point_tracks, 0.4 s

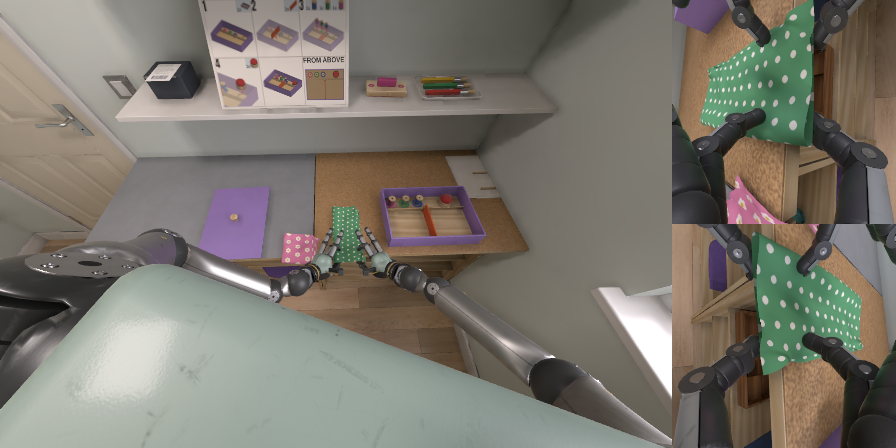R 93 122 860, -60 -20 77, -3 -96 -27, 35, tips 0 -28 145, 23 103 129, 0 25 146, -23 103 129. L 7 123 862, 54 -23 81, 2 96 26, 34, tips 0 27 145, 23 -100 131, 0 -25 147, -23 -103 129. Base. Head 19 57. Camera 799, 0 -54 -84
0: (383.1, 265.6, 0.767)
1: (359.1, 261.3, 0.867)
2: (359.1, 248.0, 0.853)
3: (0.000, -0.028, 0.145)
4: (0.023, 0.103, 0.129)
5: (0.000, 0.025, 0.146)
6: (-0.023, 0.103, 0.129)
10: (318.2, 267.2, 0.765)
11: (337.0, 261.5, 0.869)
12: (336.8, 248.5, 0.855)
13: (0.000, 0.027, 0.145)
14: (0.023, -0.100, 0.131)
15: (0.000, -0.025, 0.147)
16: (-0.023, -0.103, 0.129)
base: (0.000, 0.000, 0.000)
head: (0.330, 1.001)

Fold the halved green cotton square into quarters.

0: (383.4, 266.9, 0.764)
1: (359.3, 260.7, 0.863)
2: (359.3, 251.0, 0.852)
3: (0.000, -0.020, 0.145)
5: (0.000, 0.017, 0.146)
6: (-0.023, 0.102, 0.129)
10: (318.4, 268.5, 0.762)
11: (337.1, 260.7, 0.864)
12: (337.0, 251.5, 0.854)
13: (0.000, 0.018, 0.145)
14: (0.023, -0.103, 0.128)
15: (0.000, -0.017, 0.147)
16: (-0.023, -0.102, 0.130)
